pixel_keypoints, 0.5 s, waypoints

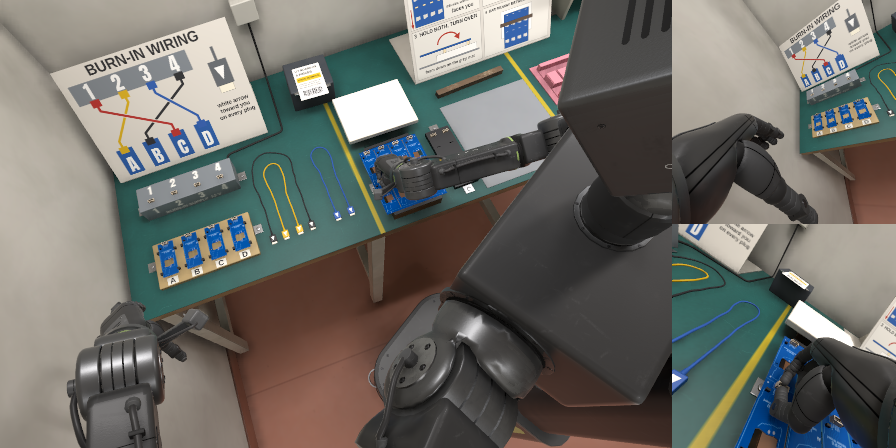R 111 -107 1044, -9 38 92, -29 -89 34, 0, tips 15 30 90, 16 45 92, 6 37 54, -8 35 49, -18 33 45. L -253 154 596, 9 41 91, 76 56 -33, 81, tips 13 10 103, 18 -89 104, 3 -90 105, -11 -90 102, -24 -88 86. Base. Camera 1738, -9 -41 -91

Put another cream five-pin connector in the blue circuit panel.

R554397500545442499542428501t500495500i500504500m500500501r500500500l500500500 L274633500345695500302627500 B500500500
